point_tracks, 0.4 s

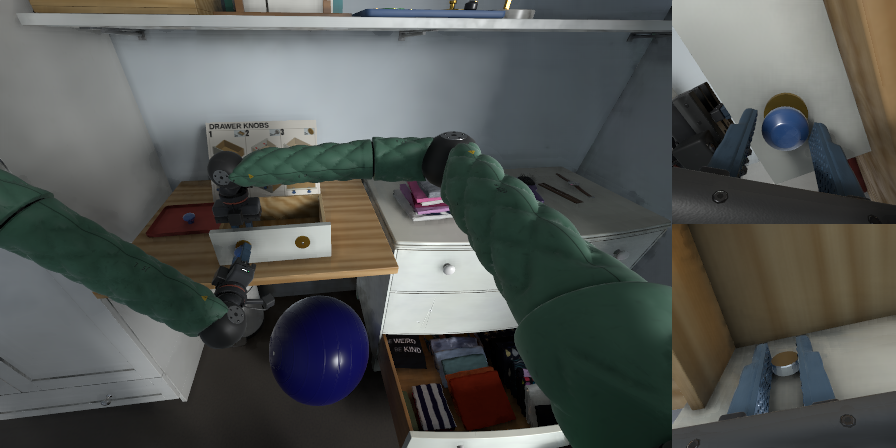R -256 42 743, 0 81 58, 99 -7 10, 22. L -248 80 691, -12 -57 81, -61 68 40, 46. Base. Camera 534, 0 -81 -58
0: (235.1, 201.2, 0.673)
1: (236.7, 238.3, 0.741)
2: (252.1, 237.2, 0.746)
10: (231.3, 289.2, 0.594)
11: (234.8, 261.5, 0.704)
12: (246.7, 245.4, 0.678)
base: (0.000, 0.000, 0.000)

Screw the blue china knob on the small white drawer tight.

0: (235.4, 201.0, 0.673)
1: (241.0, 237.9, 0.742)
2: (248.3, 237.3, 0.744)
10: (232.0, 288.2, 0.598)
11: (241.6, 262.1, 0.713)
12: (240.6, 243.2, 0.676)
